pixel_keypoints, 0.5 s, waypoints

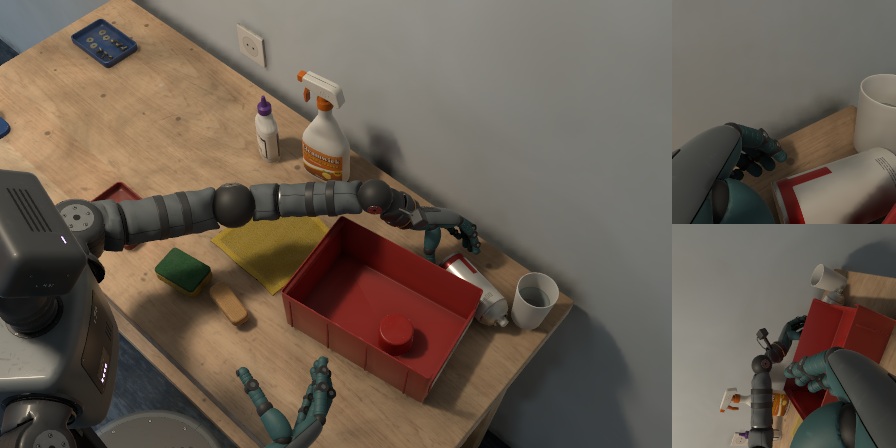R -71 201 989, -26 -86 44, 87 -1 49, 96, tips 15 -12 123, 21 106 124, 4 106 125, -13 107 122, -28 104 102. L 227 68 1384, 33 84 44, -83 48 -29, 80, tips 15 1 124, 21 -94 125, 4 -94 125, -12 -95 122, -27 -94 108. Camera 1227, 0 -58 -82

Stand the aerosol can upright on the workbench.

R468847500408724500485711500 L604489508598587507641547508t500501500i500499500m500500500r500500500l500498499
